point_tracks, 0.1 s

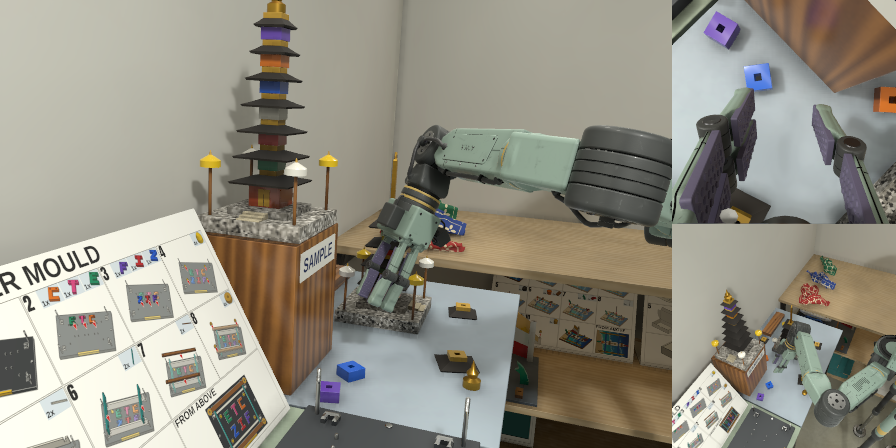R 61 107 975, -44 90 -1, -45 -21 87, 44. Base. Camera 427, 5 -98 -21
0: (407.0, 222.5, 0.976)
1: (384.4, 296.9, 0.947)
2: (363.8, 284.4, 1.002)
base: (0.000, 0.000, 0.000)

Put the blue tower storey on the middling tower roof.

0: (399.6, 251.2, 0.962)
1: (381.5, 328.8, 0.929)
2: (356.6, 315.3, 0.981)
